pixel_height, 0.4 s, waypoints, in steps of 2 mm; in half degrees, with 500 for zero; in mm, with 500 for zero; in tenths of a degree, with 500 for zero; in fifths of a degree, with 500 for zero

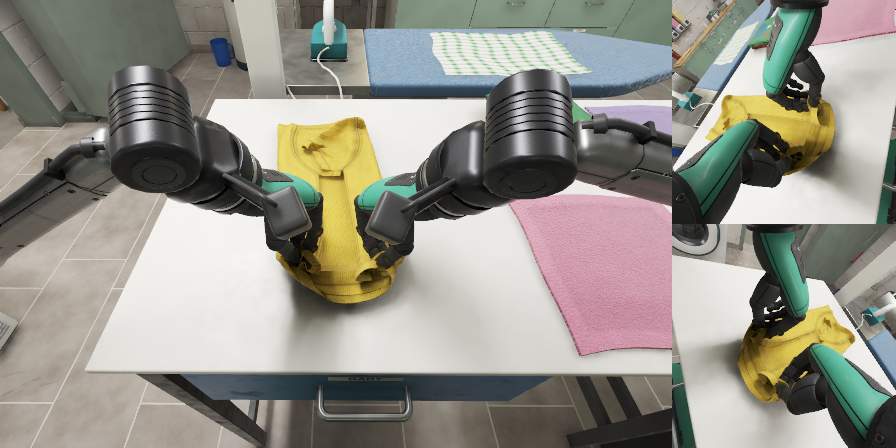R 58 328 221, 5 99 -14, -60 14 79, 0, tips 15 44 121, 16 59 125, 3 57 124, -12 53 122, -28 54 110. L -52 327 226, -5 99 -14, -62 -14 -77, 0, tips 17 -48 121, 23 -60 127, 3 -53 125, -13 -49 122, -28 -51 109. Base. Head 0 42. Camera 1282, 0 76 65, 100 0 0

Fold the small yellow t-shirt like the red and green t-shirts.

R382252480498498499500t505528484i503478491m501491496r500499500l500500500 L292250481498498501500t503473484i496525488m501508495r500500500l500500500 B500500500
